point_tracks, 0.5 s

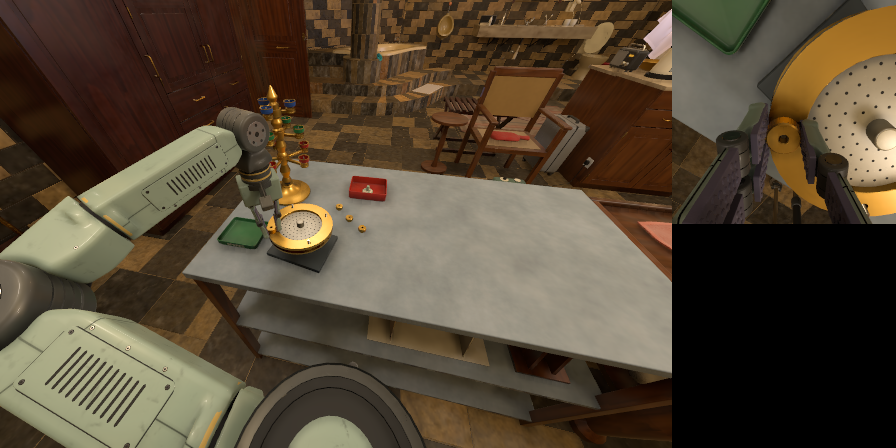R -169 5 581, 0 72 69, 90 -30 31, 23. Base. Head -3 44. Camera 525, 0 -72 -69
0: (258.9, 186.3, 0.498)
1: (261.6, 227.5, 0.574)
2: (278.0, 222.6, 0.587)
base: (0.000, 0.000, 0.000)
head: (-0.055, 0.766)

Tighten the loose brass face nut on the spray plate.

0: (258.4, 185.6, 0.496)
1: (266.0, 223.7, 0.581)
2: (272.9, 225.4, 0.577)
head: (-0.056, 0.765)
